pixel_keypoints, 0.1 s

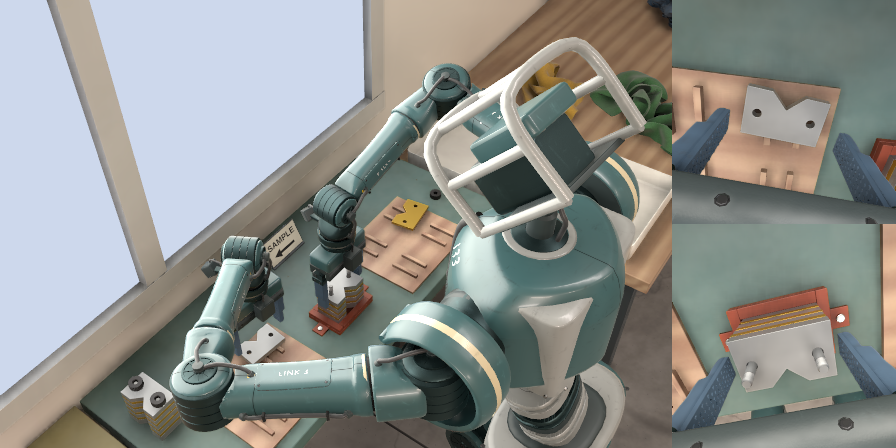R 8 118 1515, 4 71 70, 61 -57 54, 94. L -146 200 1459, 4 71 70, 69 -53 49, 95. Base. Camera 1220, -4 -71 -70

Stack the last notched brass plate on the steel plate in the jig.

R500520496
